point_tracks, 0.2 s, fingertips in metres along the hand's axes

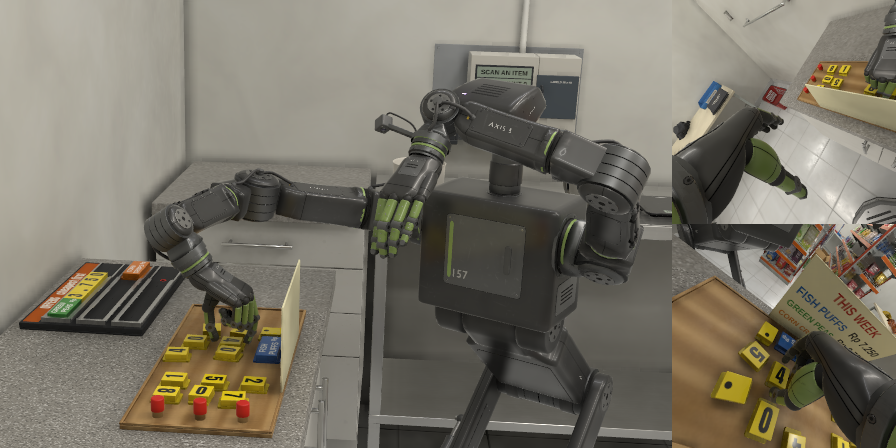R -183 195 1663, -3 96 28, 100 5 -7, 27, tips 15 18 124, 15 76 125, 6 43 74, -10 40 66, -21 39 60. L 99 25 1534, -3 96 27, 55 -21 81, 96, tips 15 12 123, 21 -106 124, 4 -106 125, -13 -107 122, -28 -104 102. Base. Camera 671, 3 -96 -27
0: (230.6, 269.7, 1.629)
1: (217.4, 333.5, 1.665)
2: (243.7, 335.2, 1.661)
3 thumb: (0.015, 0.018, 0.124)
4 index: (0.015, 0.076, 0.125)
5 middle: (0.006, 0.043, 0.074)
6 ring: (-0.010, 0.040, 0.066)
7 little: (-0.021, 0.039, 0.060)
10: (399.6, 166.1, 1.502)
11: (413.7, 231.0, 1.581)
12: (377.7, 247.0, 1.487)
13 thumb: (0.015, 0.012, 0.123)
14 index: (0.021, -0.106, 0.124)
15 middle: (0.004, -0.106, 0.125)
16 ring: (-0.013, -0.107, 0.122)
17 little: (-0.028, -0.104, 0.102)
base: (0.000, 0.000, 0.000)

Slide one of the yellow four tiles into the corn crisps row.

0: (230.9, 271.8, 1.631)
1: (219.5, 335.9, 1.665)
2: (242.0, 337.3, 1.662)
3 thumb: (0.015, 0.023, 0.124)
4 index: (0.015, 0.072, 0.125)
10: (399.8, 166.2, 1.502)
11: (413.9, 231.1, 1.581)
12: (377.9, 247.0, 1.487)
